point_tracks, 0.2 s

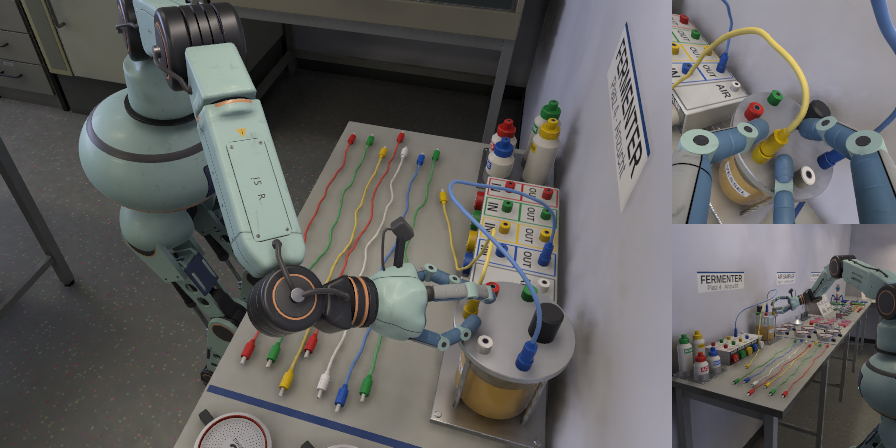R 176 100 692, 93 5 37, 26 62 -74, 32, tips 0 -24 147, 21 12 147, -21 12 147. Base. Camera 756, -1 -72 -69
0: (388.7, 300.9, 0.647)
1: (462.7, 286.5, 0.711)
2: (481.1, 316.0, 0.672)
3: (0.000, -0.024, 0.147)
4: (0.021, 0.012, 0.147)
5: (-0.021, 0.012, 0.147)
base: (0.000, 0.000, 0.000)

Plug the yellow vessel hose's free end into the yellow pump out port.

0: (378.3, 298.9, 0.638)
1: (454.6, 285.0, 0.702)
2: (472.3, 314.4, 0.664)
4: (0.020, 0.012, 0.147)
5: (-0.021, 0.012, 0.146)
